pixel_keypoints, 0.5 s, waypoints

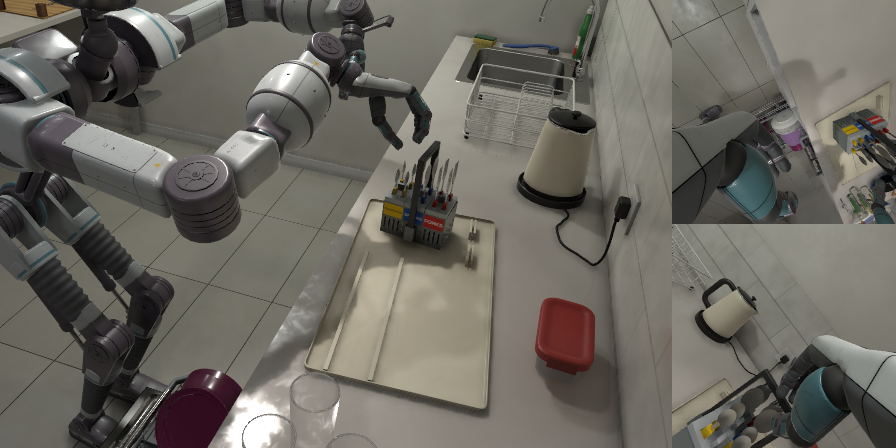R 156 -189 1310, 35 91 22, 94 -32 -14, 23, tips 22 37 153, 30 79 154, 6 81 154. L 36 -377 1567, -17 54 -83, 6 -83 -55, 29, tips 22 -34 153, 30 -82 155, 6 -83 154. Base. Camera 1699, 7 -83 -56

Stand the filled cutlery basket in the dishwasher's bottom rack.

R572285471569368493591364488t499499501i500501500m500499500 L519264500513270499512300501t500500500i500501500m500500500 B500500500
